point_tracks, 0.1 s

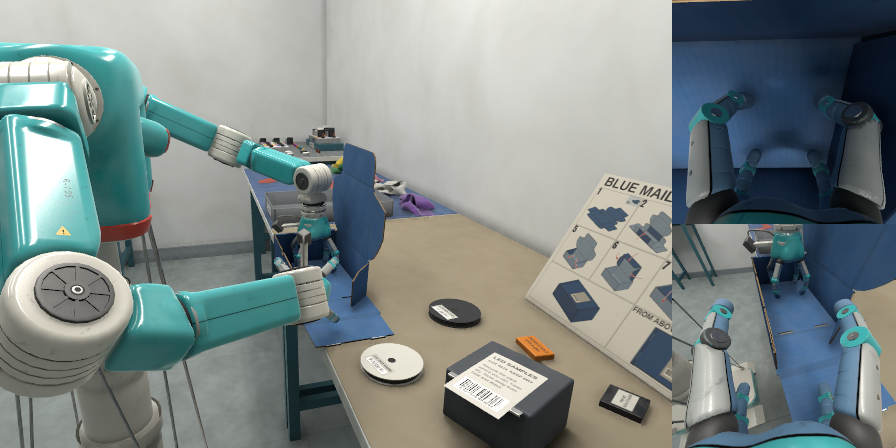R -53 120 807, -3 12 99, 71 70 -6, 126, tips 0 -73 123, 72 0 123, 0 73 123, -73 0 123. L -52 100 1092, 1 96 29, -87 -14 48, 85, tips 0 49 123, 50 0 123, 0 -49 123, -50 0 123. Base. Camera 1229, 0 -96 -29
0: (302.9, 291.5, 0.688)
1: (277.5, 260.7, 0.811)
2: (334.4, 317.5, 0.803)
3: (0.000, -0.073, 0.123)
4: (0.072, 0.000, 0.123)
5: (0.000, 0.073, 0.123)
6: (-0.073, 0.000, 0.123)
10: (312.8, 216.8, 1.057)
11: (296.1, 259.9, 1.117)
12: (332.2, 267.7, 1.066)
13: (0.000, 0.049, 0.123)
14: (0.050, 0.000, 0.123)
15: (0.000, -0.049, 0.123)
16: (-0.050, 0.000, 0.123)
base: (0.000, 0.000, 0.000)

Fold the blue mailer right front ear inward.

0: (304.3, 287.5, 0.700)
1: (279.1, 257.7, 0.823)
2: (335.1, 313.8, 0.814)
6: (-0.072, 0.000, 0.123)
10: (312.9, 221.3, 1.060)
11: (295.6, 263.6, 1.120)
12: (332.2, 272.0, 1.070)
14: (0.050, 0.000, 0.124)
15: (0.000, -0.050, 0.124)
16: (-0.049, 0.000, 0.124)
